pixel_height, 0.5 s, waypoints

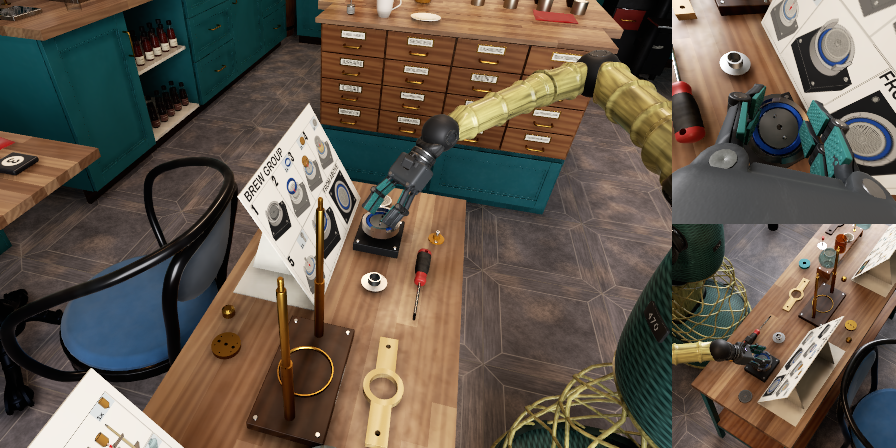R 128 630 830, -57 69 -44, -62 -1 78, 57. Camera 718, 2 63 78, 100 -3 0

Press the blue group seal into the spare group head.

R380212087499500499499
